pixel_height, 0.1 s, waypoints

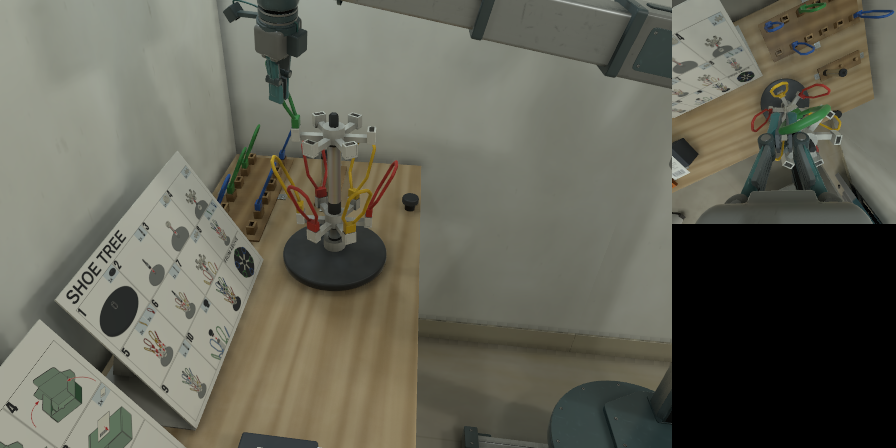R -104 358 899, -7 97 21, 49 -15 86, 5. Base. Camera 749, 0 59 81, 100 1 0

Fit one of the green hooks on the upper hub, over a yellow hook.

R278091391501499500518 B499500500
